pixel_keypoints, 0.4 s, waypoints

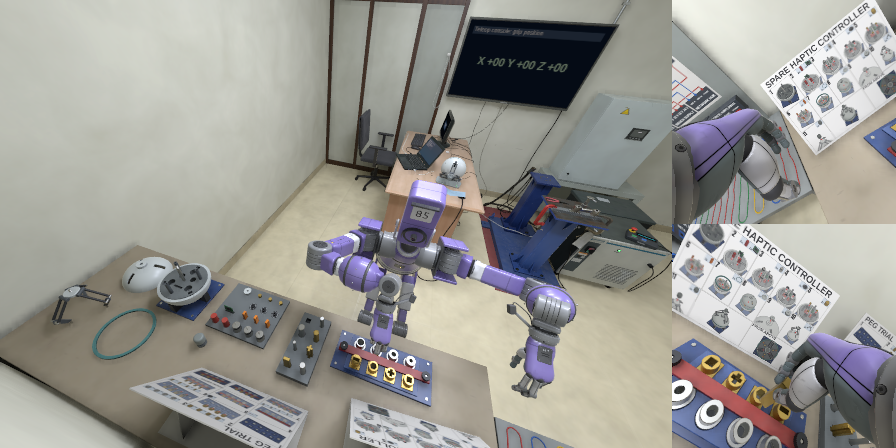R 153 415 831, -5 78 62, -29 59 -75, 7, tips 16 36 124, 23 57 125, 5 60 125, -10 43 56. L 526 443 703, -6 78 63, 31 -58 75, 50, tips 15 -14 124, 24 -80 125, 6 -79 125, -10 -40 66. Base. Camera 1000, 6 -77 -63

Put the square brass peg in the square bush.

R580676452572699451571707460t498517494i499494498m500488494r500499500 L702699500675704505681746496t500500500m500499500r500500500 B500500500
